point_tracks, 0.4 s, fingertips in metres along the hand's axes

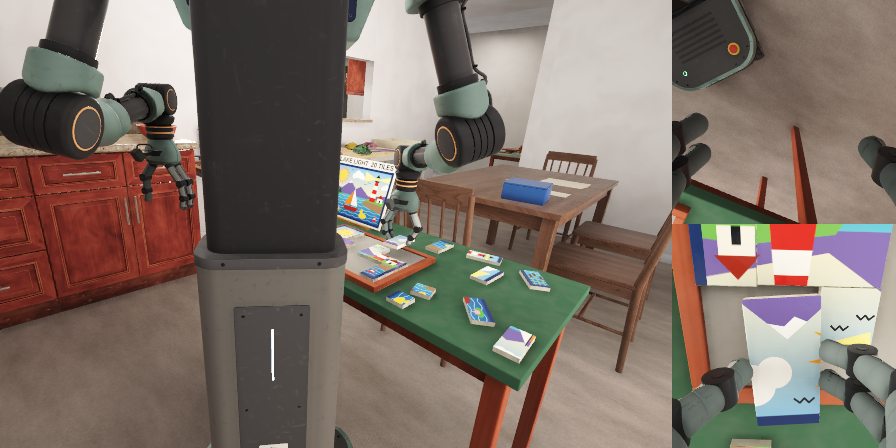R 189 42 1028, -5 95 32, -75 -25 62, 44, tips 0 -30 145, 12 31 147, -12 31 147. L -420 -62 866, -5 95 32, -94 -16 31, 103, tips 0 61 145, 12 -59 147, -12 -59 147. Base. Camera 422, 5 -95 -32
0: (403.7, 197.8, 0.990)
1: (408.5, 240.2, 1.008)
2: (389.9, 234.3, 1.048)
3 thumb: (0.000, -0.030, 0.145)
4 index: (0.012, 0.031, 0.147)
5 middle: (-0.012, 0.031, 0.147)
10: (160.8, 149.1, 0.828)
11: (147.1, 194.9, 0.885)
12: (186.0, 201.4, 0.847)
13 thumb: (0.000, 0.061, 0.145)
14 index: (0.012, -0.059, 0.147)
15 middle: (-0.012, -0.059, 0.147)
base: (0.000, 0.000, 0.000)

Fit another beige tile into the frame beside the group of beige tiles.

0: (372.1, 193.7, 1.068)
1: (374.8, 232.6, 1.089)
2: (363.1, 228.4, 1.122)
3 thumb: (0.000, -0.021, 0.143)
4 index: (0.012, 0.024, 0.146)
5 middle: (-0.012, 0.024, 0.146)
10: (160.7, 149.2, 0.828)
11: (147.0, 194.9, 0.886)
12: (186.0, 201.5, 0.847)
14 index: (0.012, -0.060, 0.147)
15 middle: (-0.012, -0.060, 0.147)
